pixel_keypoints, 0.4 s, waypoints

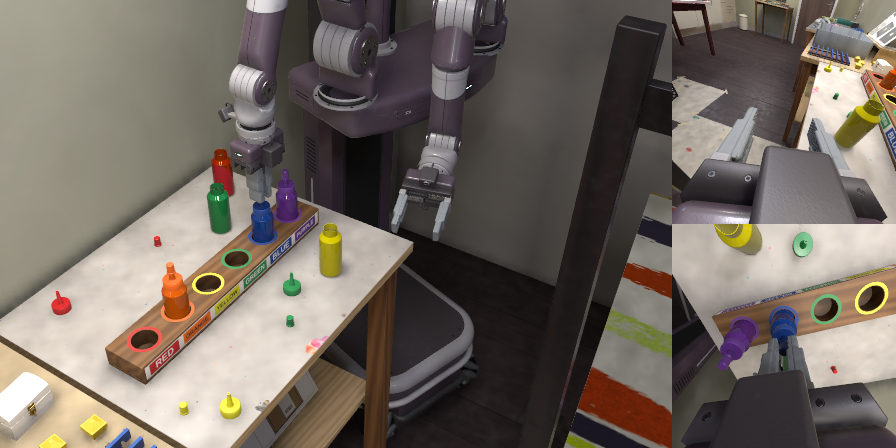R -141 -60 1458, 0 79 61, -59 49 -64, 12. L 150 7 1458, -31 77 -56, -95 -20 26, 68. Base. Camera 997, 0 -79 -62

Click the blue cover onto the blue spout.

R420378506429455503421463508 L594434500556497500601511500 B500500500
